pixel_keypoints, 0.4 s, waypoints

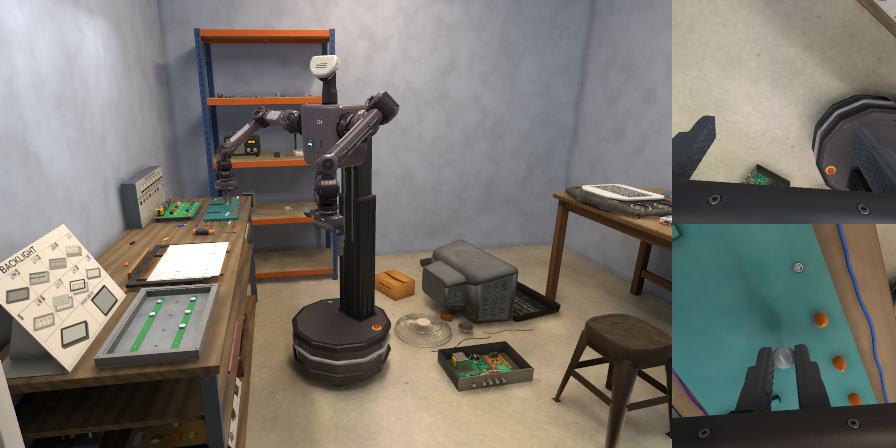R -612 -125 2446, 1 96 30, 98 4 -17, 17. L -25 81 1497, 1 95 30, -64 -22 73, 110. Base. Camera 1418, -1 -95 -30

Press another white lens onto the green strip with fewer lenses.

R385435480386467480389468481 L491484500481526500504541500 B500500500
